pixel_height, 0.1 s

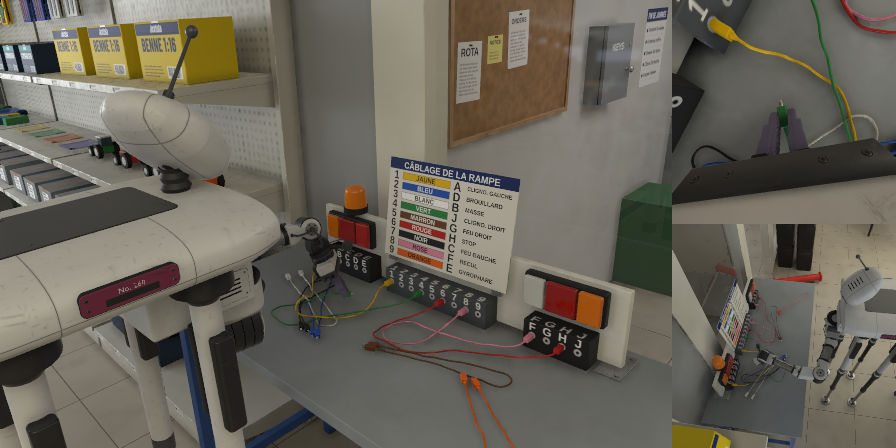R -22 760 1466, 42 91 -3, -7 0 -100, 12. Base. Camera 800, -2 35 94, 100 6 0

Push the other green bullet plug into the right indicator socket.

R343275091500500500488 B500500500
